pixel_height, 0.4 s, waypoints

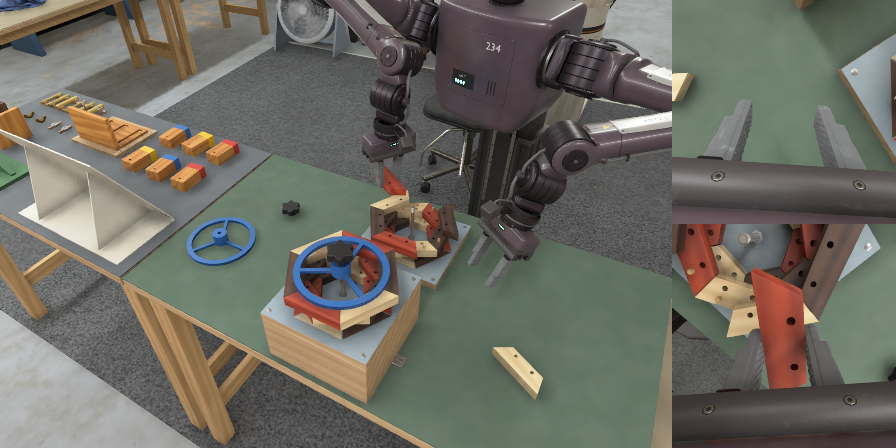R 85 668 923, -1 100 0, -92 -1 -39, 32. L 253 716 668, -38 91 -14, -35 0 94, 52. Base. Camera 822, -4 65 76, 100 5 0

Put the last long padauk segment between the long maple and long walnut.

R418184125500447499468 L500306083500411500500 B500500500
